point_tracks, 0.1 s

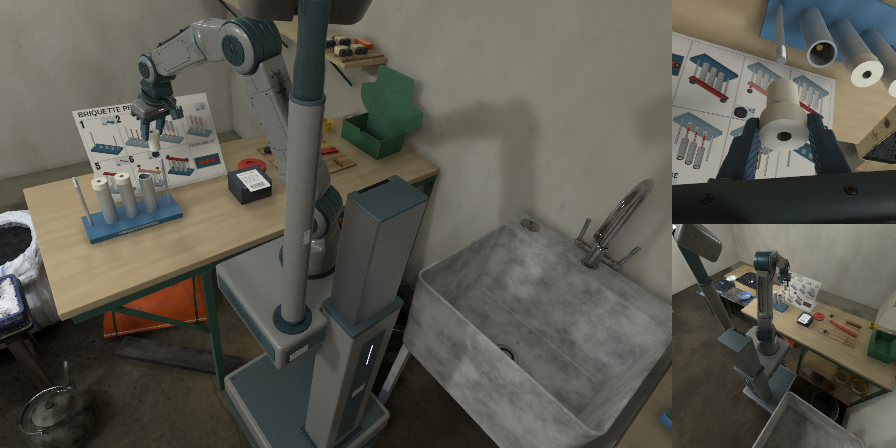R -536 -265 1131, -41 56 72, -51 52 -69, 38. Base. Camera 866, 11 -76 -65
0: (154.1, 99.3, 1.045)
1: (159.2, 128.4, 1.151)
2: (142.6, 135.5, 1.111)
base: (0.000, 0.000, 0.000)

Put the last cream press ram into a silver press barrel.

0: (143.0, 113.3, 1.037)
1: (147.0, 142.1, 1.139)
2: (133.4, 148.6, 1.105)
